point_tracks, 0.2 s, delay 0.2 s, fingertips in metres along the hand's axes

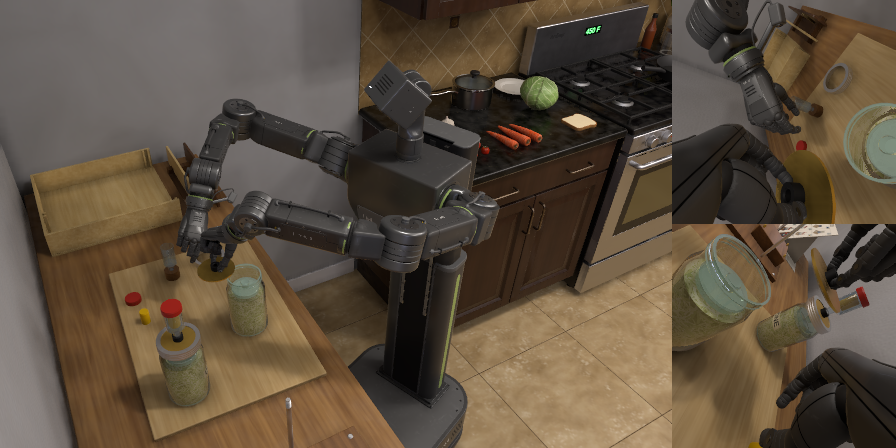R -351 76 1437, -33 78 54, 11 59 -80, 12, tips 13 22 105, 13 56 105, 6 37 62, -8 34 55, -18 33 50. L -263 88 1296, -29 88 37, 63 47 -62, 8, tips 13 -25 104, 13 -54 105, 6 -37 55, -8 -36 48, -18 -35 44. Camera 2004, 1 -80 -60
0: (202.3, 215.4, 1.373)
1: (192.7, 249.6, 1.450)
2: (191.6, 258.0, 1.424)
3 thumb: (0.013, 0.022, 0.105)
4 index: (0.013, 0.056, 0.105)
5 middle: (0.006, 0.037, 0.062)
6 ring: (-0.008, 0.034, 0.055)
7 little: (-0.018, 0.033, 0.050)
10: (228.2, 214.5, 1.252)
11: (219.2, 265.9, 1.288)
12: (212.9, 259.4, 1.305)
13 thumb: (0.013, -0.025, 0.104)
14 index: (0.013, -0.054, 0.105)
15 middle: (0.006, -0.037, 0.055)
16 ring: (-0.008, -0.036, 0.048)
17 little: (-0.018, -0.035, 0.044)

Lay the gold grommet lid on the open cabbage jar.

0: (202.6, 215.4, 1.373)
1: (193.0, 249.7, 1.450)
2: (191.9, 258.0, 1.424)
5 middle: (0.005, 0.037, 0.062)
6 ring: (-0.008, 0.034, 0.056)
7 little: (-0.017, 0.033, 0.049)
10: (252.8, 211.9, 1.313)
11: (243.2, 260.2, 1.351)
12: (238.5, 256.0, 1.364)
13 thumb: (0.014, -0.034, 0.101)
14 index: (0.014, -0.045, 0.102)
15 middle: (0.006, -0.038, 0.053)
16 ring: (-0.008, -0.036, 0.047)
17 little: (-0.018, -0.035, 0.043)
